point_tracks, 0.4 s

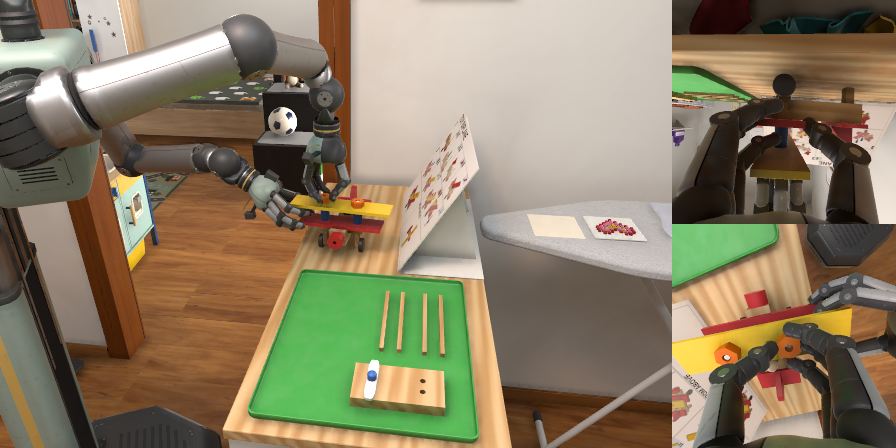R -22 -70 1224, -1 89 46, -92 -19 35, 23, tips 0 -15 144, 23 8 144, 0 25 147, -23 9 144. L -79 -19 1275, 83 56 1, 29 -45 85, 48, tips 0 30 145, 23 -10 143, 0 -35 147, -23 -9 143. Base. Camera 659, -1 -88 -47
0: (325.7, 144.4, 1.169)
1: (334.1, 194.7, 1.217)
2: (317.5, 191.7, 1.232)
3: (0.000, -0.015, 0.144)
4: (0.023, 0.008, 0.144)
5: (0.000, 0.025, 0.147)
6: (-0.023, 0.009, 0.144)
10: (262.0, 188.1, 1.273)
11: (307.4, 209.5, 1.303)
12: (297.9, 221.5, 1.246)
13: (0.000, 0.030, 0.145)
14: (0.023, -0.010, 0.143)
15: (0.000, -0.035, 0.147)
16: (-0.023, -0.009, 0.143)
base: (0.000, 0.000, 0.000)

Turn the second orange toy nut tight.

0: (324.8, 144.3, 1.170)
1: (326.7, 195.4, 1.214)
2: (323.3, 190.7, 1.237)
3: (0.000, -0.005, 0.140)
4: (0.023, 0.010, 0.144)
5: (0.000, 0.009, 0.143)
6: (-0.023, 0.011, 0.145)
10: (262.1, 188.0, 1.272)
11: (306.6, 210.6, 1.295)
12: (299.2, 220.0, 1.250)
13: (0.000, 0.011, 0.139)
14: (0.023, -0.011, 0.144)
15: (0.000, -0.006, 0.139)
